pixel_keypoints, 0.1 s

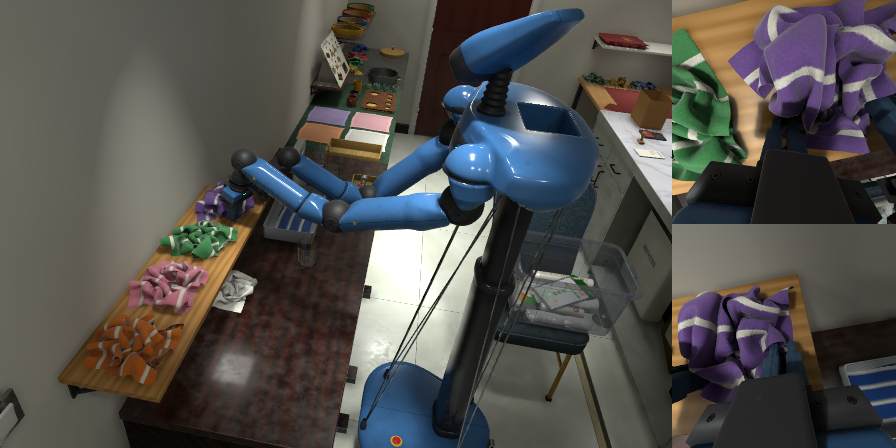R -319 -107 1752, -74 47 48, 17 -56 81, 12. L -333 -29 1644, -28 70 65, 54 -45 71, 11. Base. Camera 1247, 7 -82 -57

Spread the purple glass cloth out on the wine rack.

R430426501406456504408452499 L401445502398484500393489504 B500500500
